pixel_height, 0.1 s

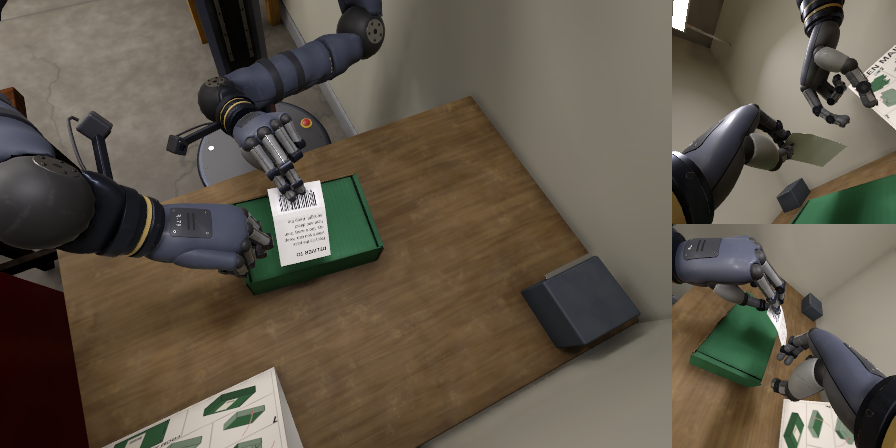R -114 452 150, 5 100 -6, 98 -4 21, 29, tips 15 25 125, 24 69 125, 6 69 125, -10 40 66, -22 39 60. L -38 437 238, 63 35 -69, -16 93 32, 0, tips 15 -39 123, 24 -50 125, 7 -49 125, -10 -42 56, -22 -42 51. Base. Camera 631, 4 92 39, 100 -5 0

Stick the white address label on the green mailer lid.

R233251178500500500501t500500500r500500500l500500500 L282182188504501494500t501490496i498505498m499507496r500500500l500500500 B500500500
